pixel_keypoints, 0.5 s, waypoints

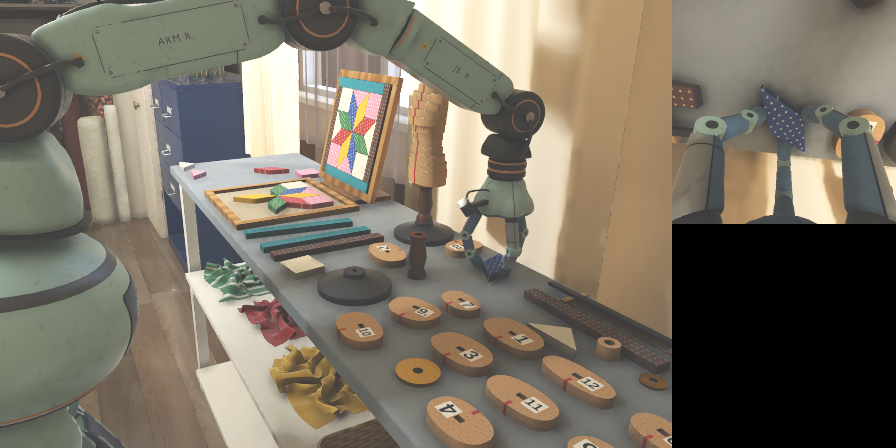R 274 65 945, 1 94 33, -9 -33 94, 46, tips 0 -31 146, 27 16 146, -27 15 147. Base. Camera 394, -1 -94 -33

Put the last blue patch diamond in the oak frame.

R667437493665548501654532486t500501499i497498499m504498499 B500500500
